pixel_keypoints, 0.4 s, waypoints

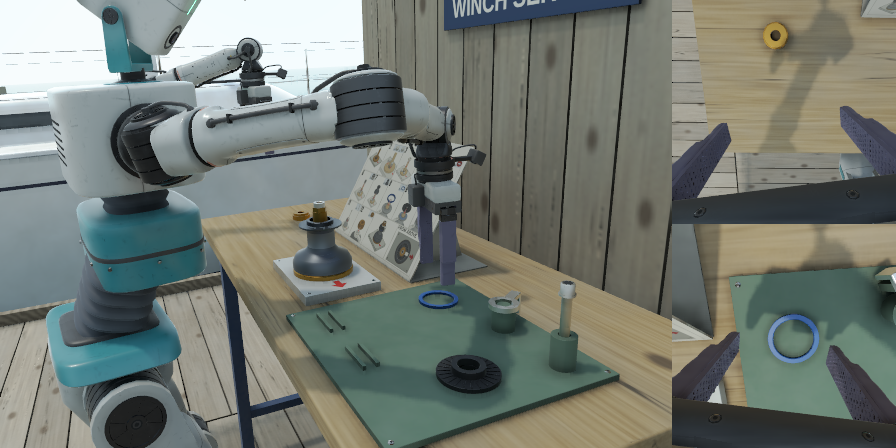R 185 79 999, 7 95 29, 17 27 -95, 102. L -214 -214 1512, 5 96 28, 51 21 -83, 128. Base. Camera 429, -5 -96 -28

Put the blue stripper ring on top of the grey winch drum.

R600492495590568495613605495 L419319500 B500500500
